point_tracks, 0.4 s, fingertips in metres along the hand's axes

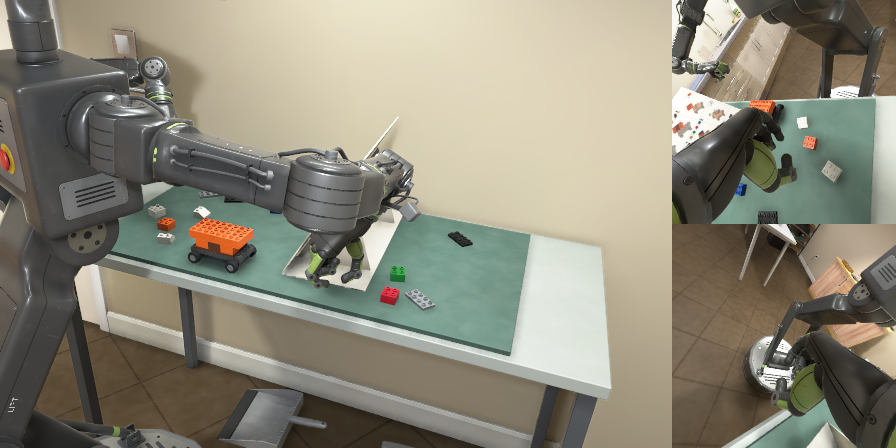R -3 109 1015, -4 89 45, -90 16 -40, 11, tips 18 28 106, 18 66 108, 7 43 74, -9 40 66, -21 39 60. L -431 -153 1420, -4 89 45, -36 -44 82, 12, tips 18 -28 106, 18 -66 107, 7 -44 74, -10 -40 66, -21 -39 60. Base. Camera 693, 4 -89 -45
0: (336.0, 224.4, 0.962)
1: (341.4, 283.2, 1.022)
2: (325.4, 286.8, 1.009)
3 thumb: (0.018, 0.028, 0.106)
4 index: (0.018, 0.066, 0.108)
5 middle: (0.007, 0.043, 0.074)
6 ring: (-0.009, 0.040, 0.066)
7 little: (-0.021, 0.039, 0.060)
10: (155.8, 113.6, 1.365)
11: (159.7, 158.9, 1.433)
12: (161.2, 163.3, 1.407)
13 thumb: (0.018, -0.028, 0.106)
14 index: (0.018, -0.066, 0.107)
15 middle: (0.007, -0.044, 0.074)
16 ring: (-0.010, -0.040, 0.066)
17 little: (-0.021, -0.039, 0.060)
base: (0.000, 0.000, 0.000)

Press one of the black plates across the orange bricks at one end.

0: (336.7, 225.0, 0.961)
1: (342.1, 283.8, 1.021)
2: (326.0, 287.4, 1.009)
3 thumb: (0.017, 0.028, 0.106)
4 index: (0.018, 0.065, 0.108)
5 middle: (0.006, 0.043, 0.074)
6 ring: (-0.009, 0.040, 0.065)
7 little: (-0.021, 0.039, 0.059)
10: (156.1, 113.6, 1.364)
11: (160.1, 158.9, 1.432)
12: (161.5, 163.4, 1.405)
16 ring: (-0.010, -0.040, 0.065)
base: (0.011, -0.052, 0.111)
